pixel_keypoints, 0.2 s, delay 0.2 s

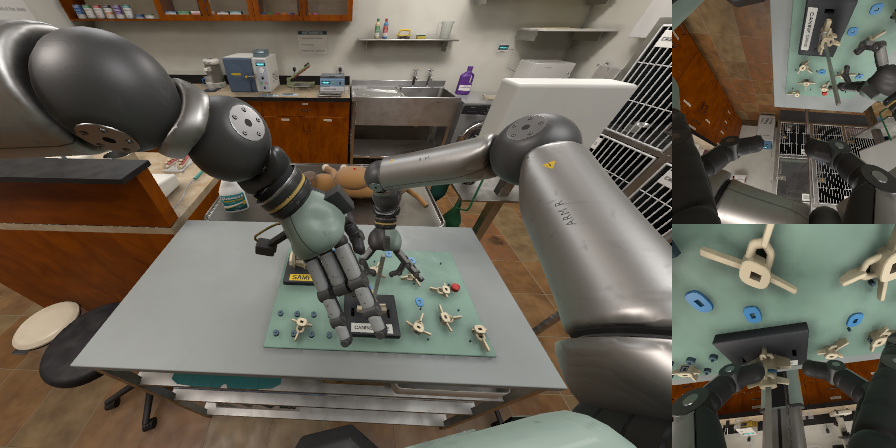R 136 152 651, -1 98 20, 100 3 -10, 35, tips 0 -28 129, 23 102 130, 0 25 130, -23 101 131. L 40 63 334, 61 61 50, 5 -67 74, 38, tips 0 29 129, 23 -101 131, 0 -27 131, -23 -101 131. Base. Camera 636, 0 -74 -67

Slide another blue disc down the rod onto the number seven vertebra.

R581500580558544612576558576t500499500i500501499m500502501r500503497 L474487493527539499528590488t500500501i500498498m500500500r500498498 B500500500
